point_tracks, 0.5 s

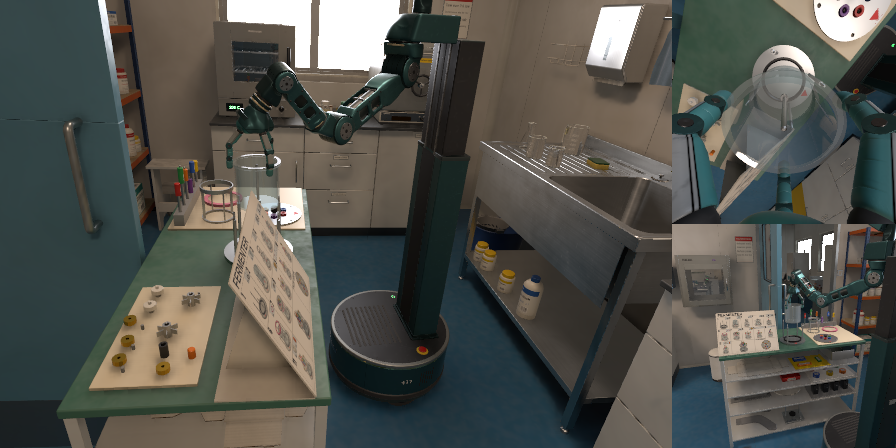R -222 -169 1188, -5 90 43, 99 -1 14, 126, tips 0 -72 153, 61 35 153, -62 36 153. Base. Camera 655, 5 -90 -43
0: (254.3, 119.6, 1.136)
1: (228.9, 162.5, 1.178)
2: (281.9, 163.0, 1.198)
3: (0.000, -0.072, 0.153)
4: (0.061, 0.035, 0.153)
5: (-0.062, 0.036, 0.153)
base: (0.000, 0.000, 0.000)

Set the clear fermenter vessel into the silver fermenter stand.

0: (255.2, 145.0, 1.169)
1: (232.8, 185.9, 1.210)
2: (279.2, 186.2, 1.229)
3: (0.000, -0.049, 0.155)
4: (0.030, 0.018, 0.153)
5: (-0.031, 0.016, 0.153)
